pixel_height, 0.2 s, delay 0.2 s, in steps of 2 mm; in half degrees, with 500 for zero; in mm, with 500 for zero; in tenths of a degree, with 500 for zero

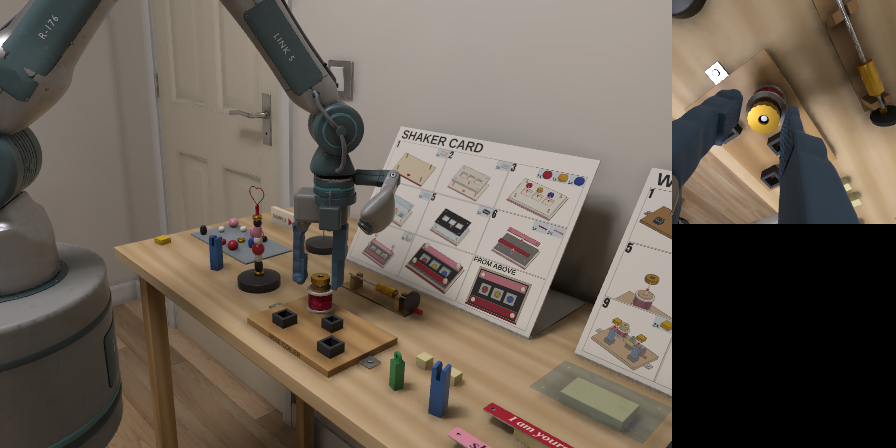R 2 377 831, 0 100 0, 99 0 -15, 43. Base. Camera 1245, 1 32 95, 100 -2 0

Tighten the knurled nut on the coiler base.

R328273435500389500500 B500500500
